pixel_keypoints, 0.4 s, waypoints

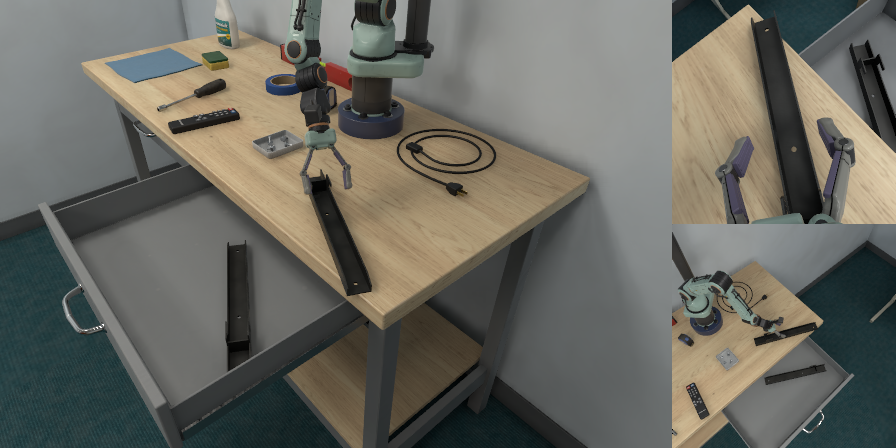R -15 -70 895, 15 99 -1, -97 15 -19, 64. Camera 1435, -1 -80 -60

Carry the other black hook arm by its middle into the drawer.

R484392512
